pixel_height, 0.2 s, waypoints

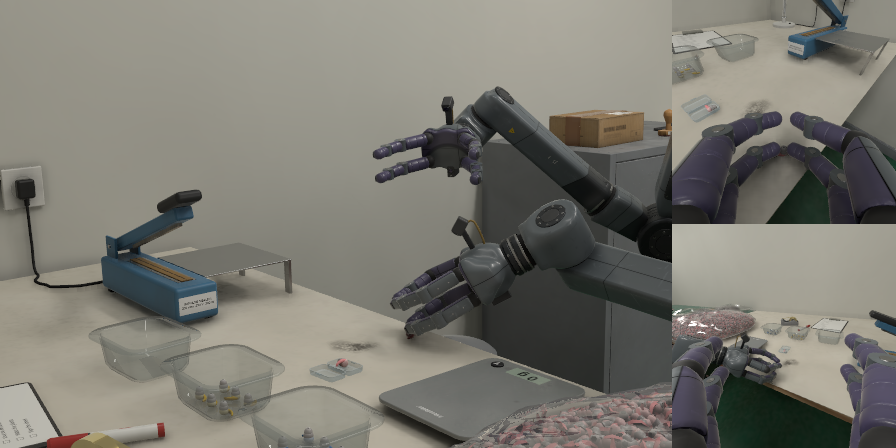R 153 232 1586, -42 12 -90, -90 2 43, 151, tips 22 -87 176, 22 87 176, -22 87 176, -22 -87 176. L 98 429 1364, -86 49 15, 17 0 98, 9, tips 22 16 174, 22 -12 173, -22 -14 173, -22 14 173. Camera 469, -1 20 98, 100 3 0

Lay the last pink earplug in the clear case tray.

R426165238 L406313037501500502513t500505502i500492503m500493503r500507503
